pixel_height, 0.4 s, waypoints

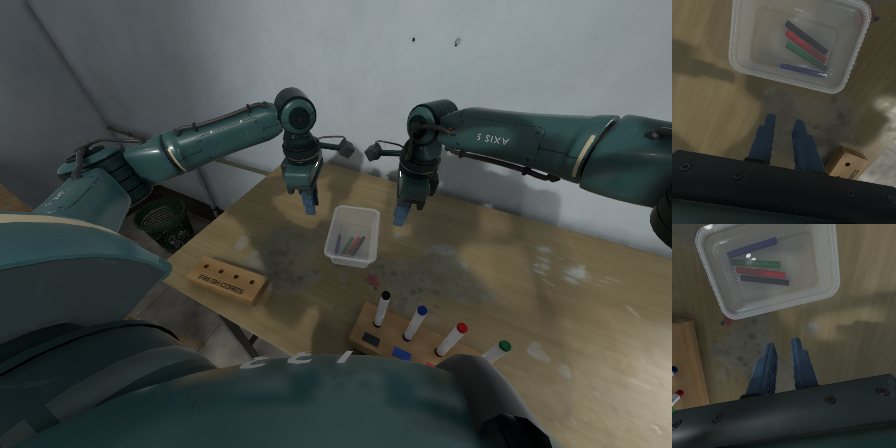R 138 377 391, -7 100 2, 18 0 98, 18. L -54 375 425, 7 100 -1, -18 1 -98, 22. Base. Camera 495, 0 72 70, 100 0 0

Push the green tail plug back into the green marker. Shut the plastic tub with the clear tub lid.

R416198193499501501552 L288182196500501500548 B499500500
